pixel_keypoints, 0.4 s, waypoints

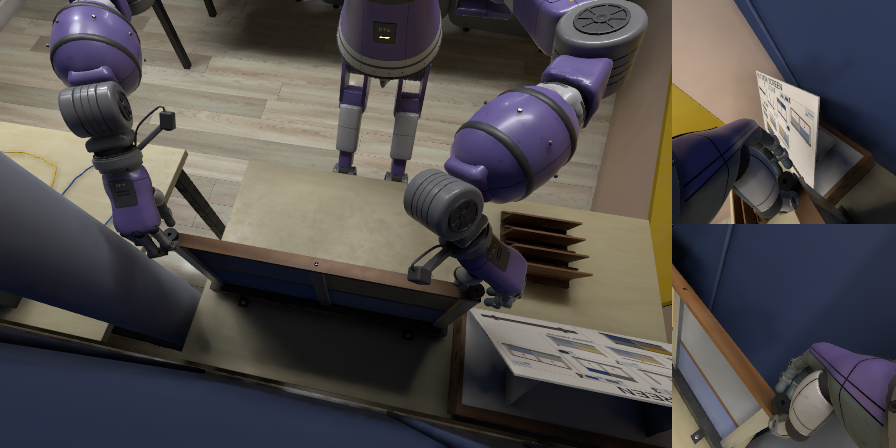R -290 15 653, 4 42 91, 15 90 -42, 28, tips 15 25 124, 24 68 125, 6 69 125, -10 40 66. L 222 105 590, 3 42 91, -93 -32 18, 29, tips 15 -25 124, 24 -69 126, 6 -69 125, -10 -41 66. Base. Camera 1657, -4 -42 -91

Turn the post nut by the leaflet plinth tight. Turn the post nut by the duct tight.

R297462499330492500337531498t500500500i500500500m500499500r500500500 L666561503621597497655597509t500500500i500500500m500501500r500500500 B500500500
